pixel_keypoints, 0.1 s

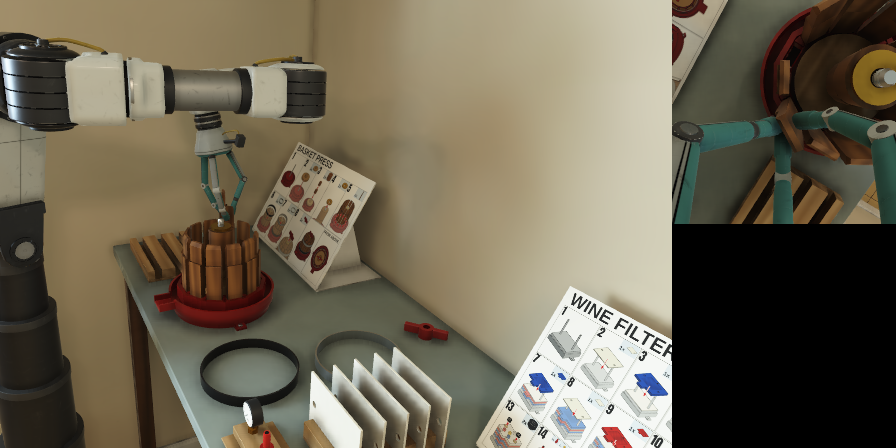R -254 -23 1334, 14 95 29, -85 27 -45, 4, tips 0 -6 198, 12 7 199, -4 1 199. Base. Camera 674, 6 -93 -37

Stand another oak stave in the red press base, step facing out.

R381414502395487500388490503t500510496i485492494m514493494 B500500500
